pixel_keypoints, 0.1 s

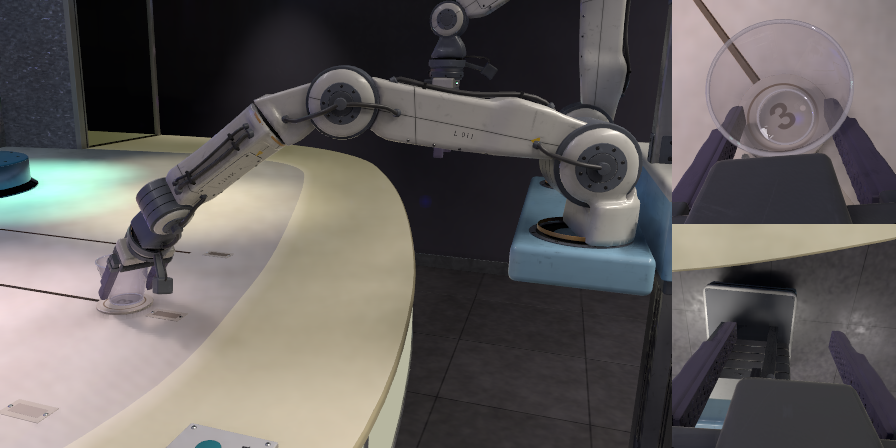R 212 -150 1242, -1 97 25, 34 -23 91, 80. L -353 107 1059, -46 55 70, 77 -15 62, 68. Camera 1359, 1 -97 -25

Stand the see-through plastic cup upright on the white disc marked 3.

R608295500 L309541500316588499268603502
